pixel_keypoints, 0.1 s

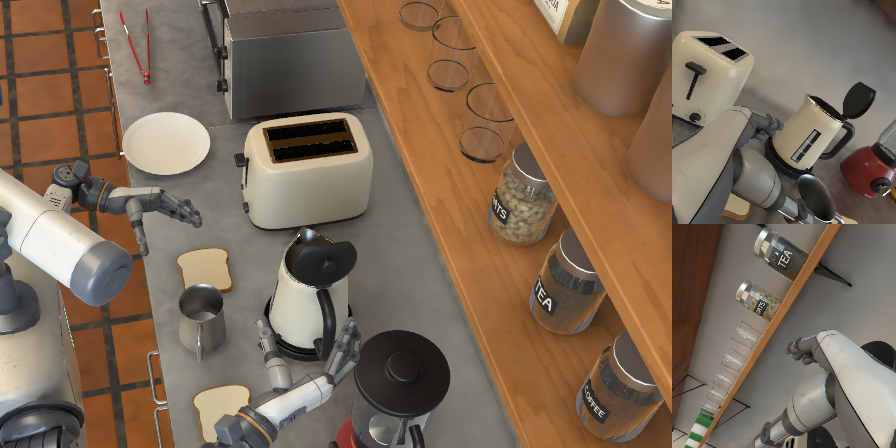R -39 134 1216, 2 -87 49, 100 5 4, 96, tips 15 -12 123, 21 106 124, 4 106 125, -13 107 122, -28 104 102. L -314 20 1748, 59 79 -19, -79 50 -36, 96, tips 15 12 123, 21 -106 124, 4 -106 125, -13 -107 122, -28 -104 102. Camera 1569, 9 -63 -77

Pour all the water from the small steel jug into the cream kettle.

L312463517314559517367523518
